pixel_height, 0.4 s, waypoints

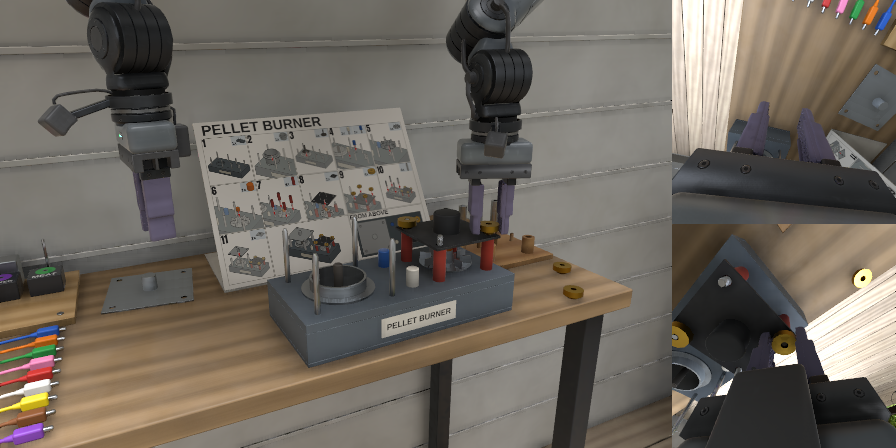R 217 242 722, 0 100 0, 100 0 -8, 29. L -218 186 587, 0 100 0, -51 0 86, 36. Base. Camera 373, -1 31 95, 100 3 0

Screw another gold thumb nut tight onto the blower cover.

R487223130500609500490 L157223187 B500500500
